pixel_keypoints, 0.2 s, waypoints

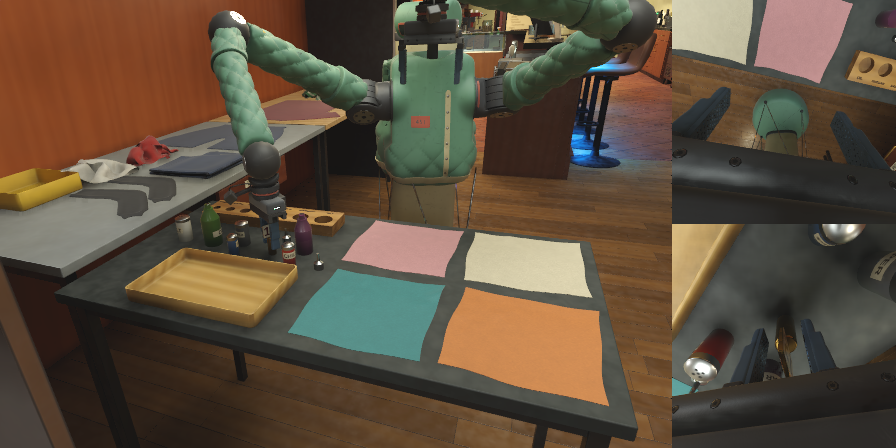R -163 43 1123, 5 91 41, -55 -32 77, 37. L 212 -330 1015, 5 91 41, -93 -11 36, 110. Base. Camera 525, -5 -91 -41

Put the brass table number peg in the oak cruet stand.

R429457500439529503431519498 L594196500
